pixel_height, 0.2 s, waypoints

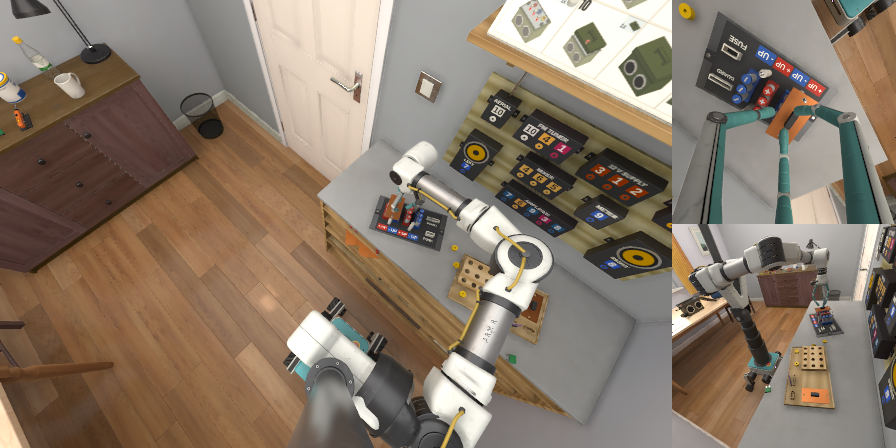R 254 921 482, 4 100 0, -95 3 32, 34, tips 0 -22 200, 21 12 200, -20 12 200. Base. Camera 1043, 0 92 40, 100 0 0

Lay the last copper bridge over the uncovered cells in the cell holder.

R417213129500503501499t500500500i498499499m500500500 B500500500
